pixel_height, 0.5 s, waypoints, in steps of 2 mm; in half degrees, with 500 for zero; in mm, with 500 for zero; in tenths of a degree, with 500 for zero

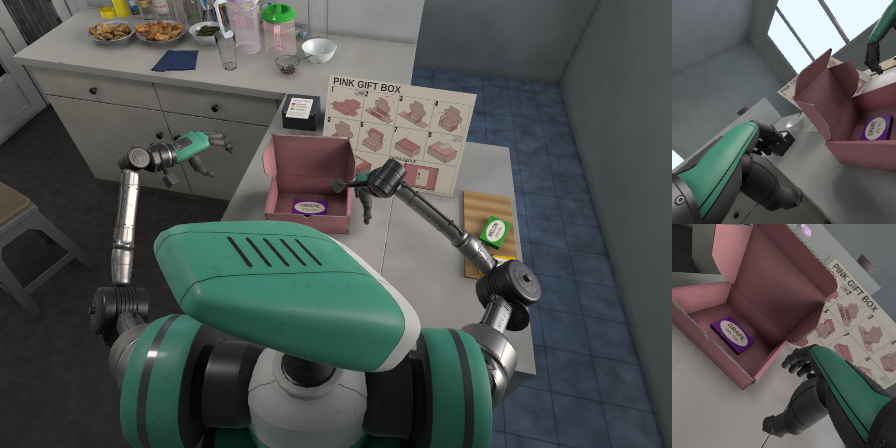R 87 754 697, 0 100 1, -15 -1 99, 76, tips 15 1 125, 21 92 125, 4 92 125, -13 93 121, -27 91 109. L -294 711 812, 38 84 38, -60 54 -59, 65, tips 15 -7 124, 21 -87 125, 4 -87 125, -13 -88 122, -27 -88 110. Base. Camera 1672, 2 76 64, 100 -2 0

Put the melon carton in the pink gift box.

R441209453500449499501t500501500i500499500m500500500r500500500l499503499 L219160481500500500501t500500500i500500500m500500500r500500500l500498499 B500500500
